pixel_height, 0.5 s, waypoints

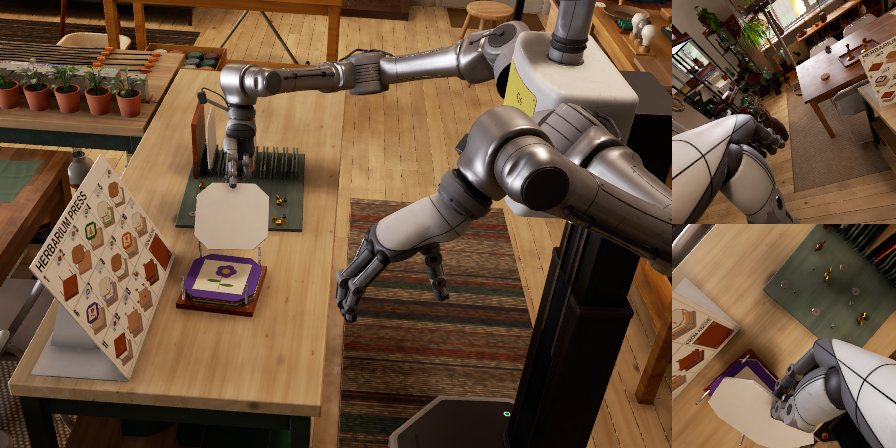R -181 900 1495, 6 54 -84, -4 84 54, 0, tips 17 42 135, 26 58 136, 7 58 135, -11 47 60. L 104 594 743, 0 100 1, 97 0 26, 104, tips 9 10 133, 25 -112 135, 6 -113 135, -11 -113 131. Base. Camera 1107, 3 55 83, 100 -6 0

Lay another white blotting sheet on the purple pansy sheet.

R229215149485521501500t499518493i498491496m499493497r500499500 L393293513 B500500500
